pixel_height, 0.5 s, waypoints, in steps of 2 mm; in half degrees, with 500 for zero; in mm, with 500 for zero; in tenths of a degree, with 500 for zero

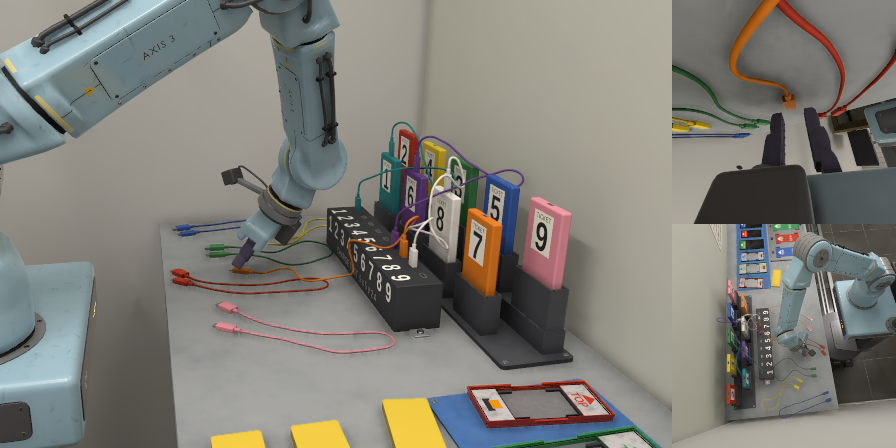R -130 383 1008, -53 84 13, -23 1 -97, 21. Base. Camera 1212, 1 31 95, 100 -3 0

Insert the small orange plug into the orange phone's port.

R245263406501500504500 B500500500
